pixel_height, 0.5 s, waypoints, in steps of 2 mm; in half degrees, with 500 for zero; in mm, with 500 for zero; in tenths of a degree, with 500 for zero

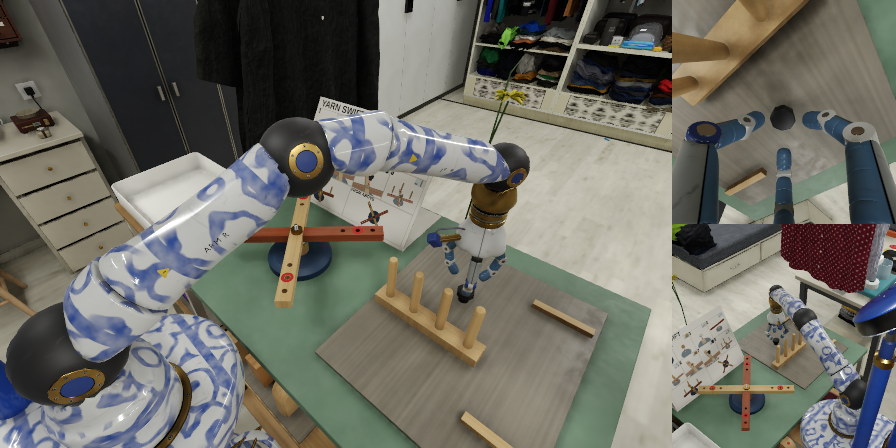R 247 522 464, -1 100 -1, 37 1 93, 48, tips 0 -32 147, 27 16 146, -28 16 146. Base. Camera 1419, -2 63 78, 100 4 0

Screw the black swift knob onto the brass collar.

R465289429500500499501t500500500i500500500m501500500 B500500500
